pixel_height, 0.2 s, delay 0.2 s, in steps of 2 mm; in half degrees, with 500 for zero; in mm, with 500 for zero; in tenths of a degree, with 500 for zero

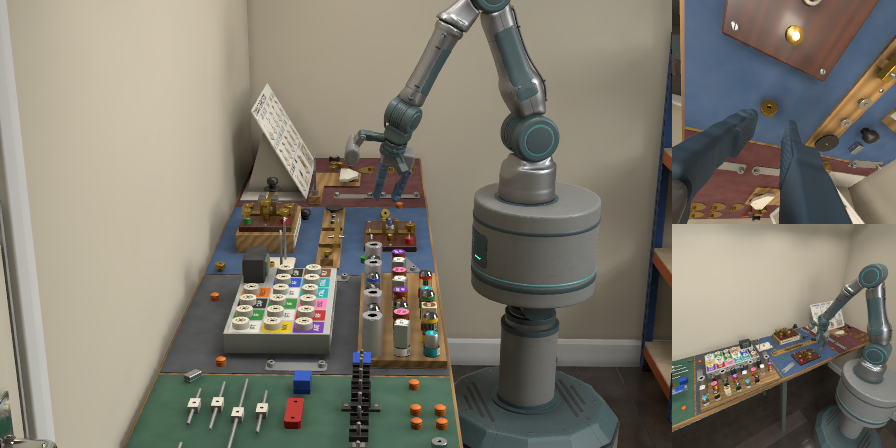R 111 793 2601, -23 93 27, -97 -20 -12, 33. Base. Camera 1626, 0 32 95, 100 1 0

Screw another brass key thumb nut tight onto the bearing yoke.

R379200407502512499500 B500500500
